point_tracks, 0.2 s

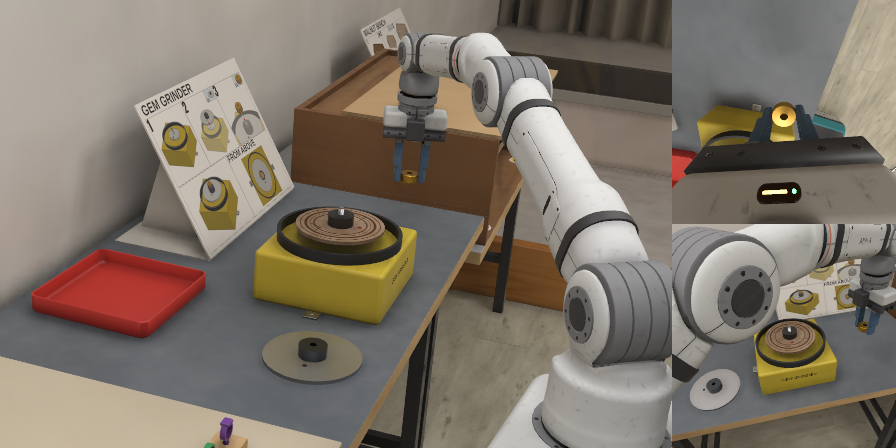R 134 -90 1893, -7 93 37, 100 8 -1, 33. Camera 1597, 7 -92 -38
0: (414.9, 109.9, 1.848)
1: (394.0, 172.6, 1.893)
2: (422.9, 174.8, 1.893)

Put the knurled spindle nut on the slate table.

0: (415.6, 134.8, 1.874)
1: (403.6, 196.6, 1.920)
2: (414.9, 197.5, 1.919)
